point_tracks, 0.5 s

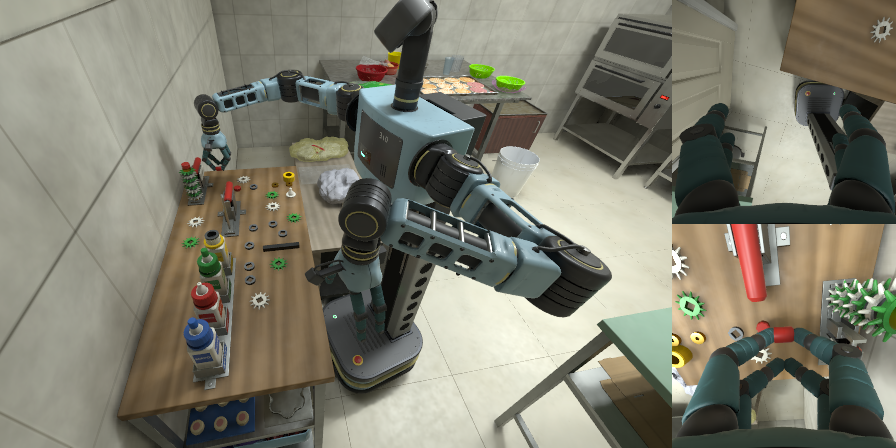R -446 -227 1174, -5 75 66, -99 4 -12, 13, tips 19 -14 131, 19 16 131, -19 7 128, -19 -6 128. L 32 144 575, -4 75 66, -43 -61 66, 112, tips 19 66 131, 19 -66 131, -19 -66 131, -19 66 131. Base. Camera 1628, 5 -75 -66
0: (211.6, 134.2, 1.095)
1: (222.9, 163.6, 1.176)
2: (213.8, 163.7, 1.172)
3: (0.019, -0.014, 0.131)
4: (0.019, 0.016, 0.131)
5: (-0.019, 0.007, 0.128)
6: (-0.019, -0.006, 0.128)
10: (358.1, 256.8, 0.495)
11: (336.8, 274.4, 0.619)
12: (369.9, 329.4, 0.532)
13: (0.019, 0.066, 0.131)
14: (0.019, -0.066, 0.131)
15: (-0.019, -0.066, 0.131)
16: (-0.019, 0.066, 0.131)
base: (0.000, 0.000, 0.000)

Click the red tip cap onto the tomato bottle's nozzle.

0: (223.3, 135.8, 1.082)
1: (232.3, 165.4, 1.162)
2: (226.8, 165.5, 1.160)
3: (0.019, -0.008, 0.129)
4: (0.019, 0.005, 0.127)
5: (-0.019, 0.004, 0.127)
6: (-0.019, -0.003, 0.127)
10: (358.1, 256.8, 0.495)
11: (336.8, 274.4, 0.619)
12: (369.9, 329.4, 0.531)
base: (0.000, 0.000, -0.001)
